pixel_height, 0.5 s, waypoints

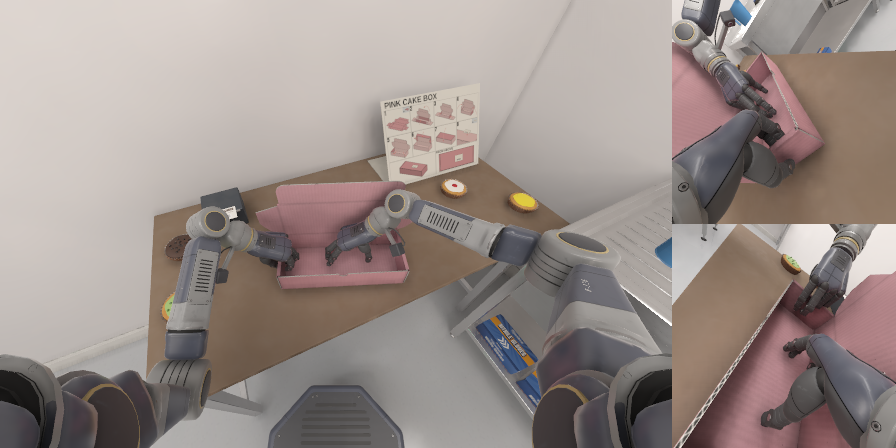R 38 614 381, -3 100 -2, -100 -4 -5, 96, tips 15 -8 123, 24 106 124, 7 102 126, -10 40 66, -21 39 60. L -145 597 351, 5 99 14, -100 6 -4, 8, tips 14 -32 123, 22 -55 124, 3 -55 123, -10 -43 54, -22 -42 50. Base. Head 0 50. Camera 630, 0 77 64, 100 0 0

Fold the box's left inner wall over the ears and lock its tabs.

R349263000498499495500t504500500i500500500m498511499r500500500l501500499 L283266024496500500512t501505499i500484501m500485502r500501510l500500503 B500500500 E501500
